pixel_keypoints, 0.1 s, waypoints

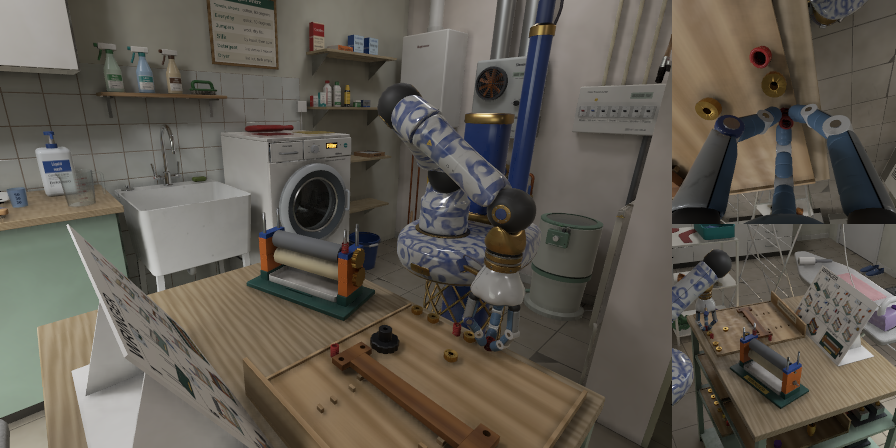R 290 217 677, -1 95 31, 100 4 -8, 11, tips 0 -12 147, 13 7 148, -12 7 148. Base. Camera 444, 1 -95 -30

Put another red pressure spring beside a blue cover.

R649548511634633510644635511t500505498i491496496m508497496 B500500500
